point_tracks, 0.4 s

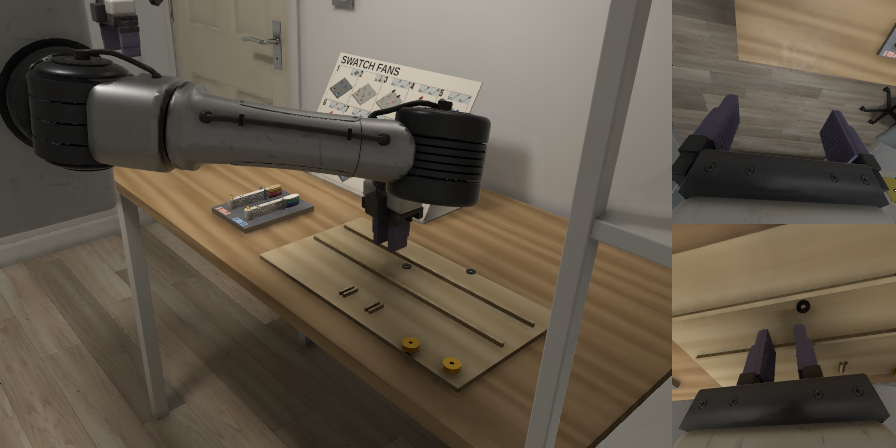R 93 26 1042, -1 90 44, 64 35 -69, 25. L -462 -380 1304, 0 90 44, 63 34 -70, 94. Base. Camera 538, 0 -90 -44
0: (392.7, 172.9, 0.989)
1: (380.3, 233.2, 1.058)
2: (398.4, 242.7, 1.027)
10: (111.9, -12.8, 1.252)
11: (131.0, 50.5, 1.265)
12: (111.0, 43.1, 1.344)
base: (0.000, 0.000, 0.000)

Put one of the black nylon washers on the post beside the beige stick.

0: (406.6, 188.3, 0.982)
1: (393.3, 248.1, 1.051)
2: (412.0, 258.1, 1.020)
10: (111.8, -13.0, 1.252)
11: (130.9, 50.5, 1.265)
12: (110.9, 43.0, 1.345)
